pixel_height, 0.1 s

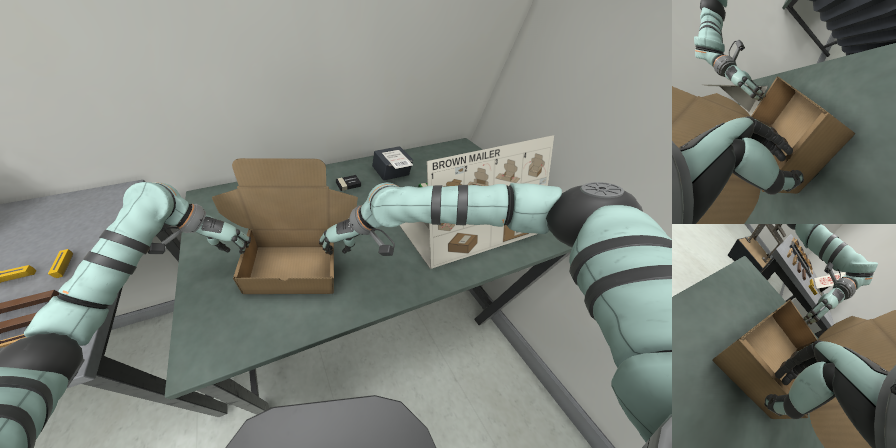R 8 498 367, -2 99 14, -100 -2 3, 24, tips 12 21 104, 18 57 105, 4 57 105. L -253 496 367, 2 99 14, -100 2 -3, 24, tips 12 -21 104, 18 -57 105, 3 -57 105. Base. Head -5 42. Camera 592, 1 74 68, 100 -1 0

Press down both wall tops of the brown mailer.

R337251086500500498503t500500500i500504501m500502501 L234250087500500502504t500501501i501493502m500501500
